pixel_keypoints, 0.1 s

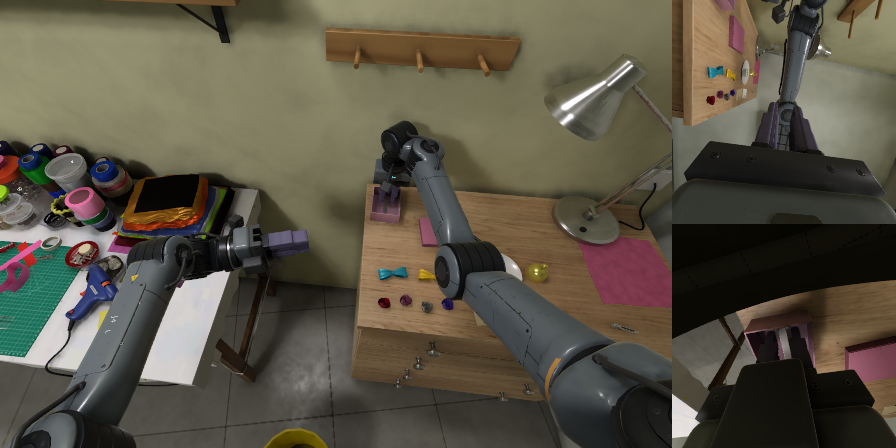R 150 -79 907, 0 58 81, 99 13 -9, 21. L -67 34 616, 98 -16 12, 1 -58 -82, 20. Base. Head -37 54. Camera 722, 0 -58 -81

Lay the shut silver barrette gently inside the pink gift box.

R558400464544446470558448470 L404539500 E501500
